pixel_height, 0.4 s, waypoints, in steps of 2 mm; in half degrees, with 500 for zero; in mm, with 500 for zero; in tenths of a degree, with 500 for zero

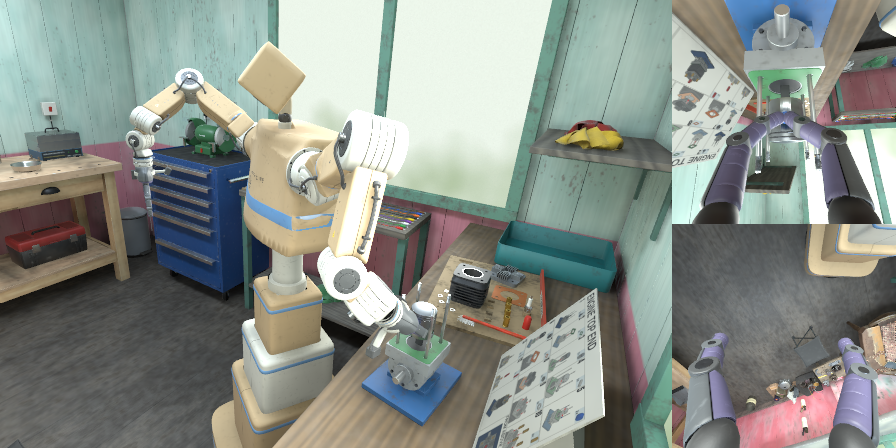R -641 476 1308, 0 100 0, 46 0 -89, 126, tips 0 -74 146, 0 74 147. L 189 492 684, 49 65 58, -76 -1 64, 0, tips 0 8 146, 0 -7 147. Base. Camera 1519, 2 36 93, 100 -6 0

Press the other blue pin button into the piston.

R148205521i500500500 L411328512500500500501t500489495i500517491
